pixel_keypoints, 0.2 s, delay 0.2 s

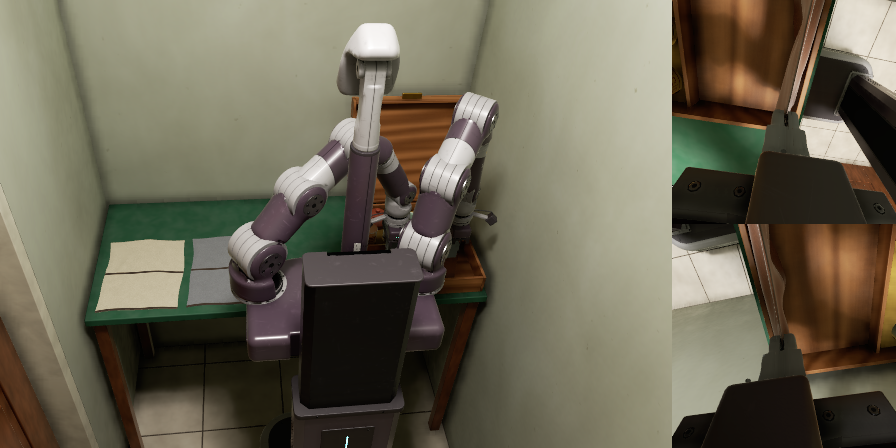R 324 79 1767, -5 76 65, -13 -65 75, 2. L 152 84 1746, -6 76 65, 13 65 -75, 2. Base. Camera 1350, 6 -75 -66

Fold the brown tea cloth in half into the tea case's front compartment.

R617492515611542515610537512 L555495516552545516550540513 B500500500
